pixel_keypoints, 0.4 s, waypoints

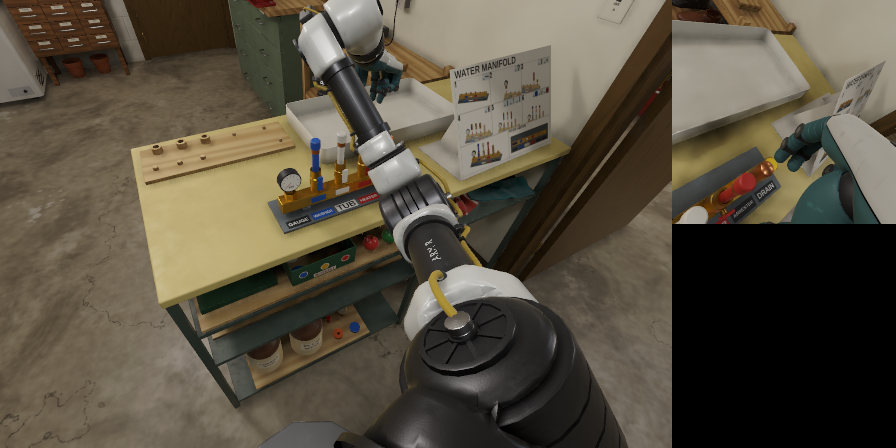R 70 -258 702, -1 65 76, 54 -64 55, 56, tips 15 11 125, 24 82 126, 7 82 126, -10 40 64, -21 39 58. Base. Head -50 44. Camera 607, 3 -68 -73

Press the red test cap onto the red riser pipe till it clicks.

R536227477521332476540306482t500498500i499502500m500502500r500500502l500499501 B500500500 E501500
